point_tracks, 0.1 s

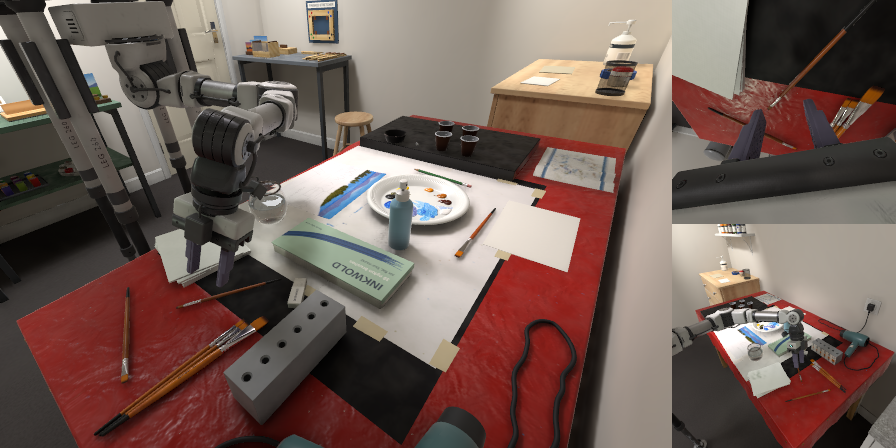R -210 78 529, -26 87 42, 92 36 -17, 46. Base. Camera 417, -4 -82 -56
0: (214.7, 205.4, 0.478)
1: (190.1, 262.5, 0.535)
2: (224.2, 278.2, 0.524)
base: (0.000, 0.000, 0.000)

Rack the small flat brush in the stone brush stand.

0: (198.0, 203.9, 0.469)
1: (183.9, 267.4, 0.525)
2: (224.9, 271.4, 0.529)
